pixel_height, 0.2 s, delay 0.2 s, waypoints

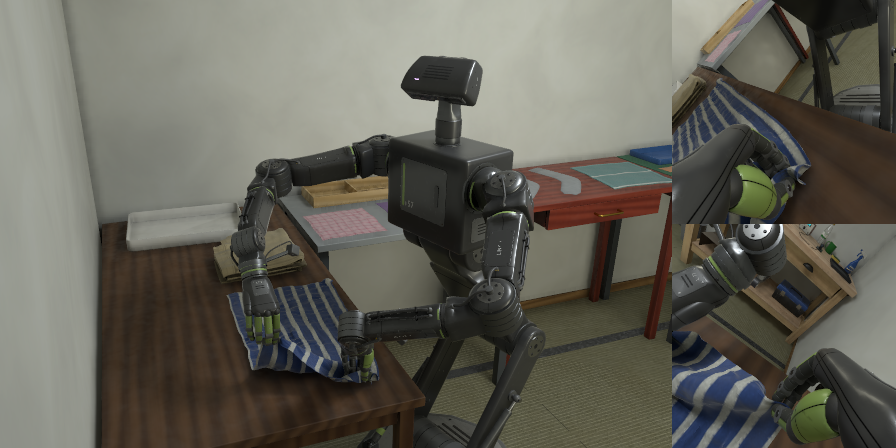R -158 766 1233, 2 100 -5, 33 -5 -94, 0, tips 16 43 122, 21 57 125, 5 57 125, -13 50 122, -27 53 109. L 56 883 1241, 1 100 1, -11 1 -99, 0, tips 16 -46 121, 20 -60 125, 4 -57 124, -13 -55 122, -28 -57 109. Base. Camera 899, 0 37 93, 100 1 0

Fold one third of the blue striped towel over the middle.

R270336133t502523489i499485494m500491496r500501500l500500500 L369353072500481500500t502482491i500515495m500505498r500500500l500500500 B500500500
